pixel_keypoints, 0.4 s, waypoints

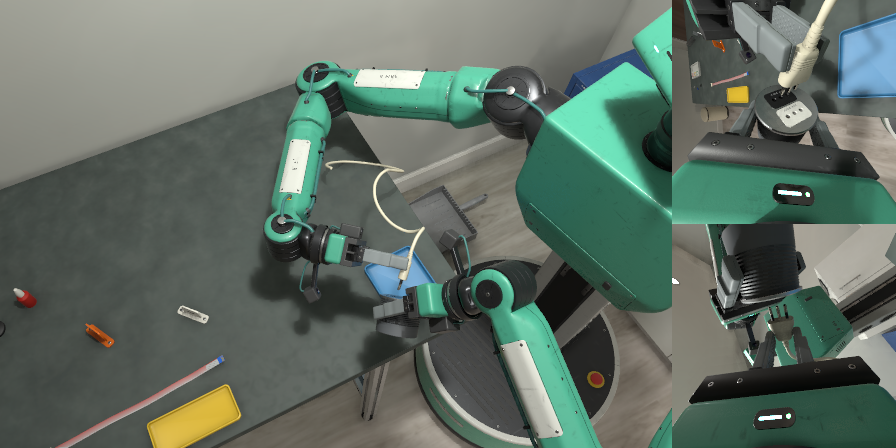R 110 65 941, 96 21 -20, 19 5 98, 26. L 103 150 936, -64 28 71, 76 14 63, 69. Camera 1067, -1 -51 -86

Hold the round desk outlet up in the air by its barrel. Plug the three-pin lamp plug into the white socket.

R503548493572565506573564478 L616616499574632497542625503
